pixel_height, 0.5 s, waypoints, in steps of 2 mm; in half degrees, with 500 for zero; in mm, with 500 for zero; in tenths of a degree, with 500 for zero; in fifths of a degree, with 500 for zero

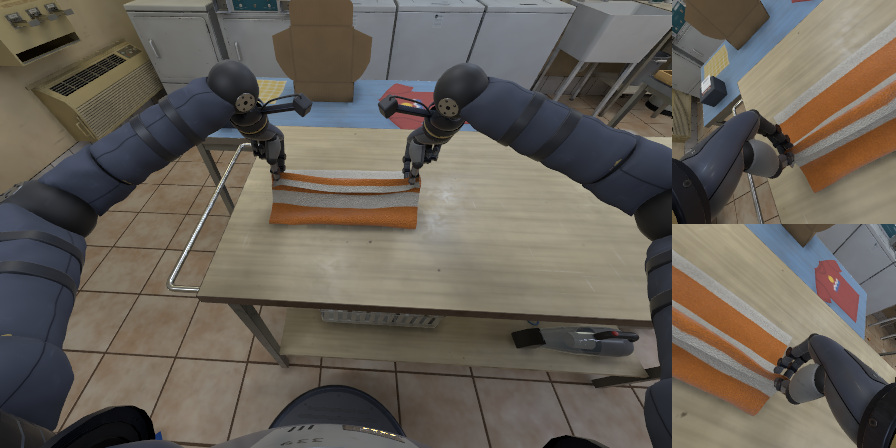R 173 374 450, -1 98 -21, 5 21 98, 2, tips 15 37 123, 24 54 125, 3 54 124, -10 43 56, -22 42 51. L -138 375 465, -1 98 -22, -5 -22 -97, 0, tips 16 -39 124, 22 -54 126, 7 -52 124, -10 -43 56, -22 -42 51. Base. Head 3 50. Camera 1337, 0 77 64, 100 0 0

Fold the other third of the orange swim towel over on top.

R411176483501500500498t503526489i497488495m501489494r500500500l501499501 L276173482501500500500t502474488i498515493m498510495r500500500l500500500 B512500500
